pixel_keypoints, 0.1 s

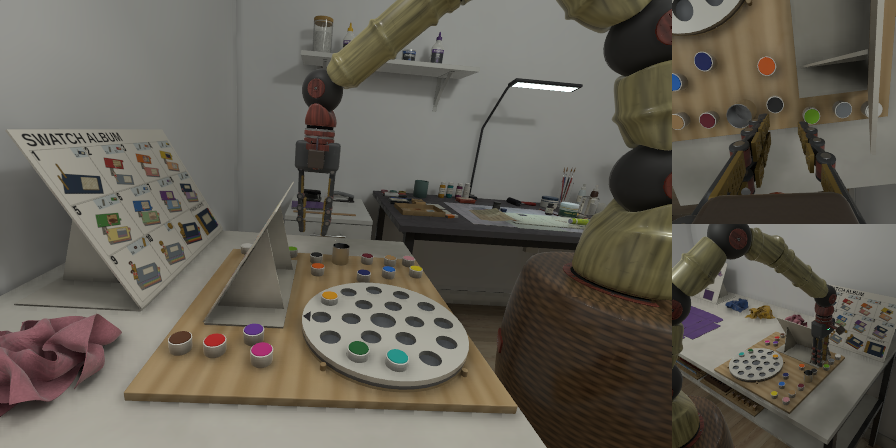R -50 -1 715, -8 96 27, -100 -9 2, 37. Base. Camera 299, 8 -96 -28

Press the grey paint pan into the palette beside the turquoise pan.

R458416511468496517443494507 B500500500
